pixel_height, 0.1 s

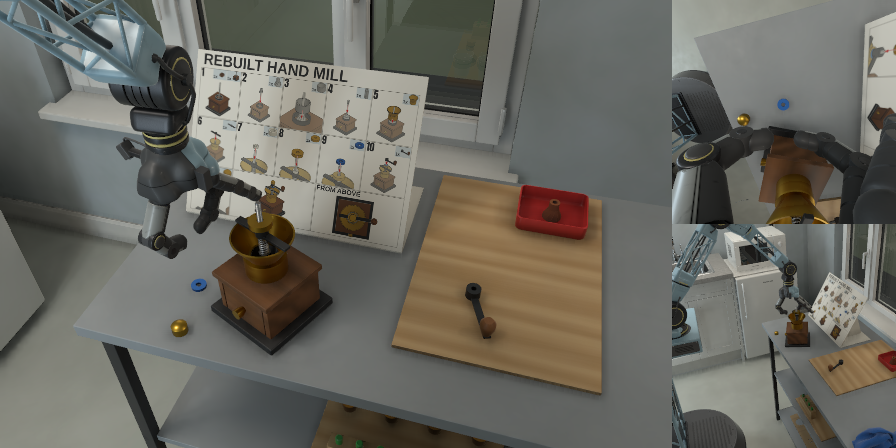R -245 656 722, 0 100 0, 54 0 84, 24, tips 0 -25 158, 30 125 157, 0 22 160, -30 125 157. Base. Camera 769, -2 66 75, 100 3 0

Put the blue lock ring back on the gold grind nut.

R193257066501488500501t500500500i500500500m500500500r500500500
